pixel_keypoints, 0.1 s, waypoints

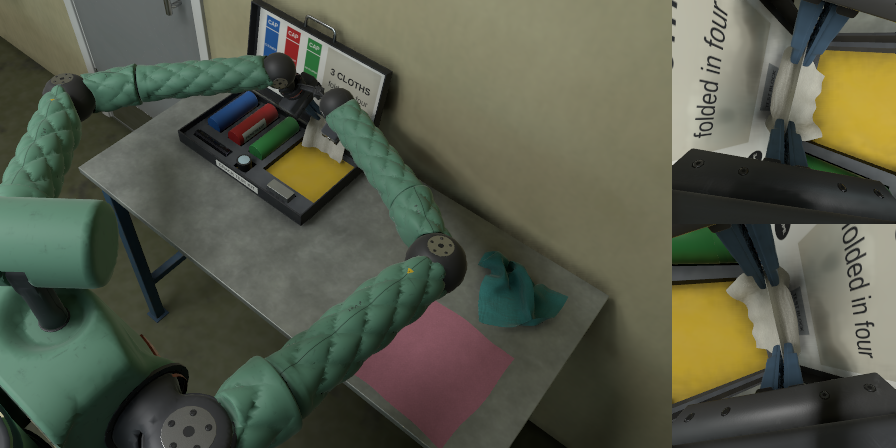R 21 -250 1699, 8 14 99, 58 -81 6, 3. L -52 -302 1732, 43 37 82, -58 81 -6, 3. Base. Camera 1317, 3 -61 -79

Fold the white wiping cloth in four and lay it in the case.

R505342501505368501512354501 L459301502477341502484327502 B500500500
